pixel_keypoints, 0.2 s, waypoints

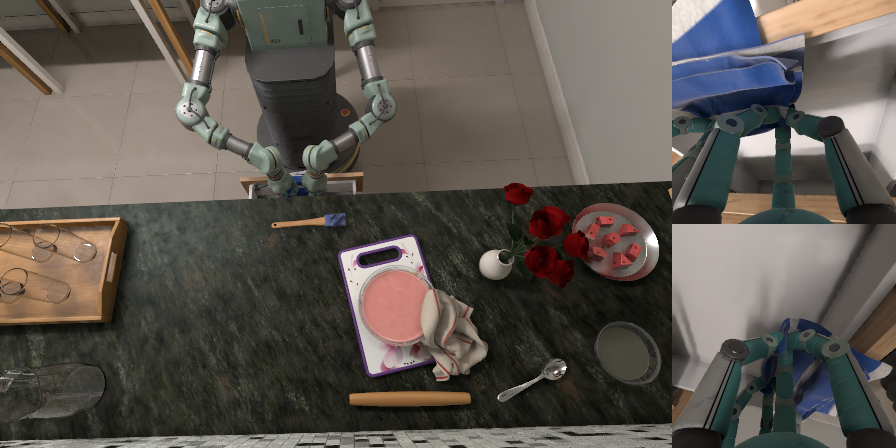R -185 -108 1462, 18 45 87, 23 -88 41, 2, tips 0 -8 147, 7 6 145, -8 6 146. L -87 -112 1461, -10 46 88, 96 -20 21, 4, tips 0 6 146, 10 -7 146, -10 -7 147. Base. Camera 1899, -4 -35 -93

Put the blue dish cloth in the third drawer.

R443455510451486506455471513t500525483i473483477m530481474 L479453510484476511472478508t500475482i472518477m532520474 B500501500
